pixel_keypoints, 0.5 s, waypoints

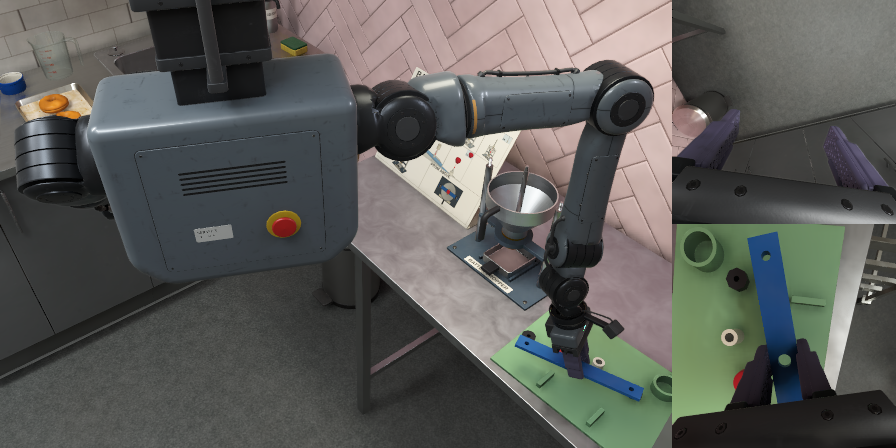R 487 284 1276, 32 82 47, -55 57 -61, 30. L -436 -165 1618, 3 75 66, -99 13 -10, 94. Base. Camera 1159, -3 -75 -66

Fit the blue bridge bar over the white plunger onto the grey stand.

R735573490742625497746636510 L319342500 B500500500
